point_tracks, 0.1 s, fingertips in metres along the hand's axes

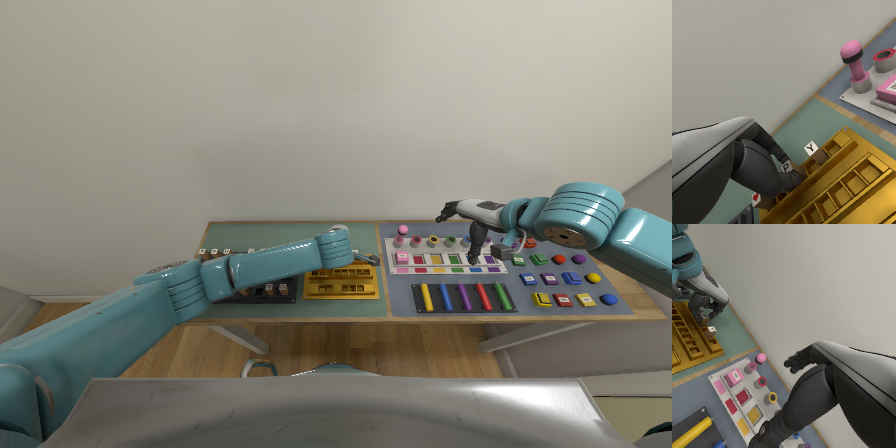R 272 31 508, 1 60 80, -29 -76 58, 96, tips 15 -12 123, 21 106 124, 4 106 125. L 13 82 654, 1 61 80, 1 80 -61, 3, tips 15 -33 124, 16 -59 126, 7 -45 63. Base. Head 0 53. Camera 625, 0 -61 -80
0: (482.5, 200.5, 0.413)
1: (471.6, 258.4, 0.475)
2: (440.6, 217.5, 0.542)
3 thumb: (0.015, -0.012, 0.123)
4 index: (0.021, 0.106, 0.124)
5 middle: (0.004, 0.106, 0.125)
10: (339.7, 226.8, 0.558)
11: (339.4, 254.7, 0.646)
12: (339.2, 247.7, 0.661)
13 thumb: (0.015, -0.033, 0.124)
14 index: (0.016, -0.059, 0.126)
15 middle: (0.007, -0.045, 0.063)
base: (0.000, 0.000, 0.000)
head: (0.001, 0.920)

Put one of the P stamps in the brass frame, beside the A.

0: (482.4, 200.5, 0.413)
1: (471.4, 258.4, 0.475)
2: (440.5, 217.5, 0.542)
10: (339.7, 227.5, 0.560)
11: (339.3, 254.7, 0.650)
12: (339.2, 248.7, 0.662)
13 thumb: (0.017, -0.046, 0.121)
14 index: (0.018, -0.046, 0.121)
